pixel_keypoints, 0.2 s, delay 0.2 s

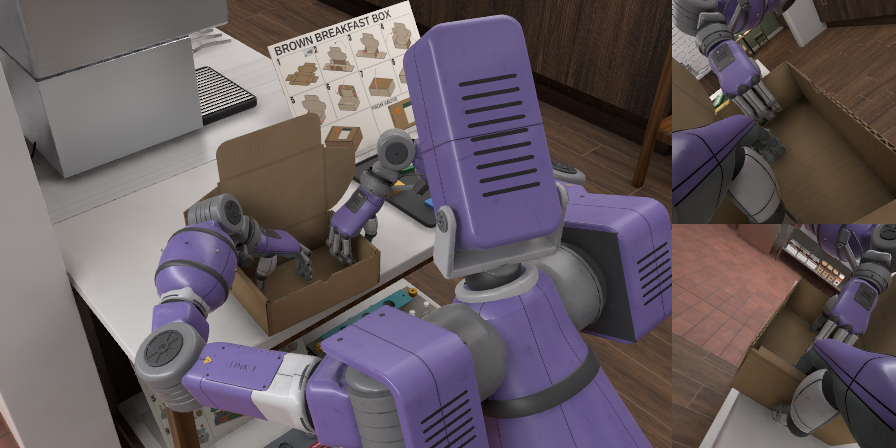R 42 63 1405, 7 77 63, -84 39 -37, 4, tips 16 40 123, 21 58 124, 5 60 123, -12 61 120. L -96 111 1356, 3 79 62, -81 38 -44, 88, tips 15 6 124, 21 -98 125, 4 -96 125, -12 -98 121. Base. Camera 1783, -2 -80 -60

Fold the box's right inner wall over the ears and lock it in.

R527468508525545501518548501t505534479i499480491m500495498r500498499 L441520504423612504470578502t501498500i500500500m500499500r500500500 B500500500
